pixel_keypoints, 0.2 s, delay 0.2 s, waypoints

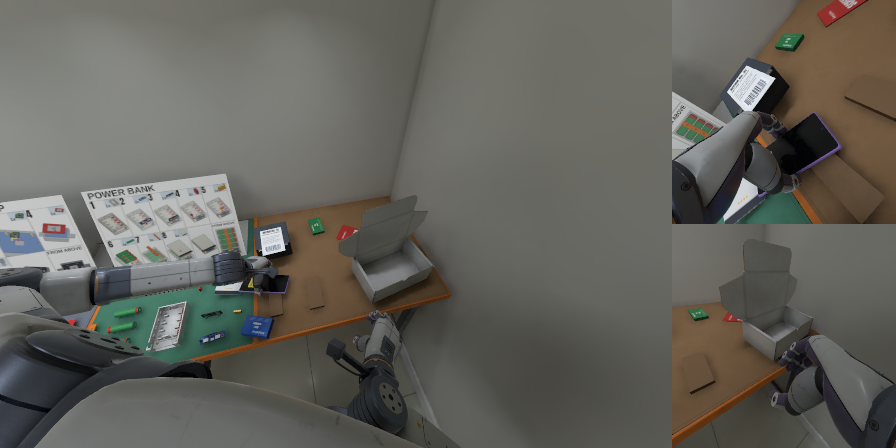R 73 264 565, -26 27 93, 68 -63 37, 40, tips 15 20 124, 21 74 125, 4 74 125, -12 75 122, -27 77 109. L -238 193 740, 0 77 63, -8 63 -77, 68, tips 15 -9 125, 24 -92 126, 6 -92 125, -10 -43 56, -22 -42 51. Base. Camera 692, 0 -69 -72

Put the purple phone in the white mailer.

R550670499521667502534642497t500500500i500500500m500500500r500500500l500500500 L419549496424600506431572491t501482498i500508500m500509499r500500500l500500500 B500500500
